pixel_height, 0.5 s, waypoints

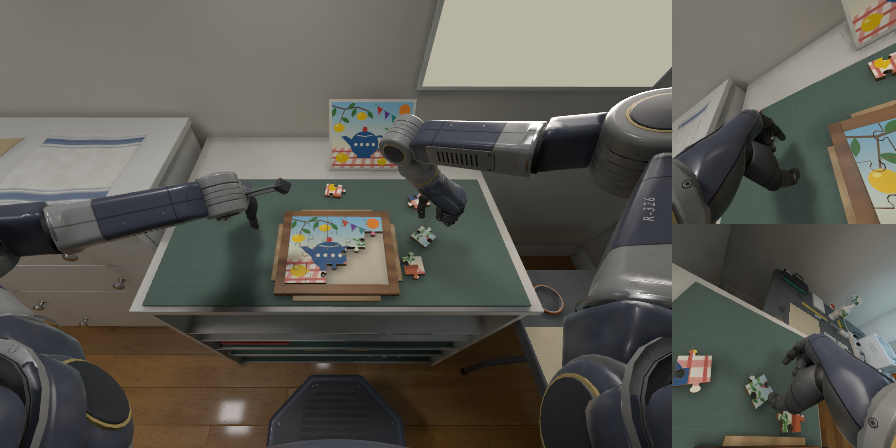R 239 504 387, 3 100 -1, 97 -3 -26, 32, tips 15 14 125, 15 79 125, 6 43 74, -10 40 66, -21 39 59. L -207 536 417, 0 100 3, 29 3 -96, 32, tips 15 -14 124, 15 -79 125, 6 -43 74, -10 -40 66, -21 -40 59. Base. Head 0 54. Camera 606, 0 81 59, 100 0 0

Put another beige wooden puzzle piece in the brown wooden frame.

R428226056500542500500t500500500i500500500m500500500r500500498l500500500 L223202059499433501501t500500500i500500500m500500500r500500500l500500500 B500500500
